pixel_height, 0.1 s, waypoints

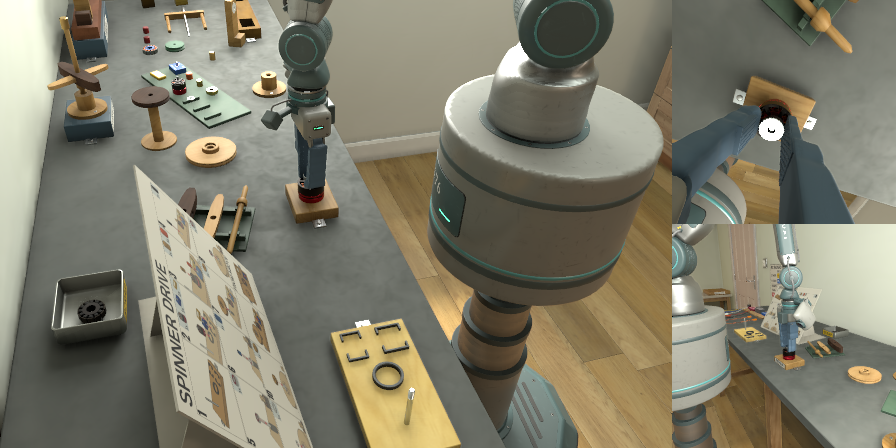R -39 637 920, 0 100 0, -34 0 94, 28. Base. Camera 704, 1 64 77, 100 -2 0

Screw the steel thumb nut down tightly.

R306171066500498500509 B501500500
